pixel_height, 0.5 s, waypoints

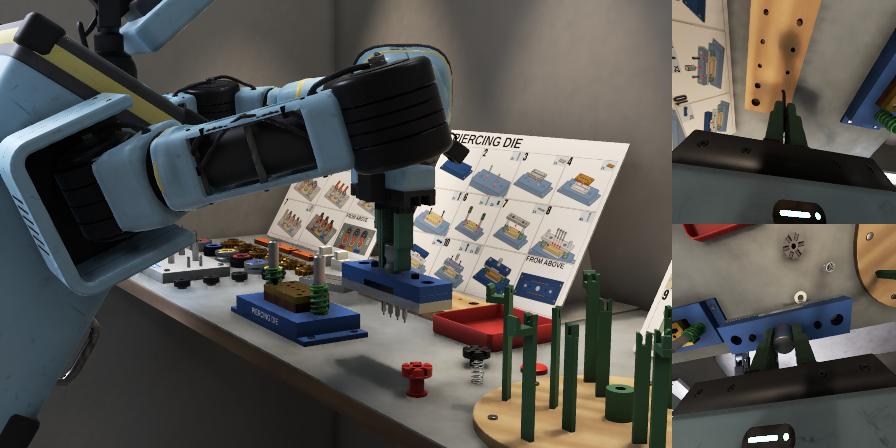R 73 241 1268, 1 100 0, 51 0 -86, 24. L 82 282 1665, 0 100 0, -86 -1 -50, 4. Base. Camera 384, 0 15 99, 100 0 0

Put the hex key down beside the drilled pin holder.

R393253149500500500476 L385240098500500500496 B500500500
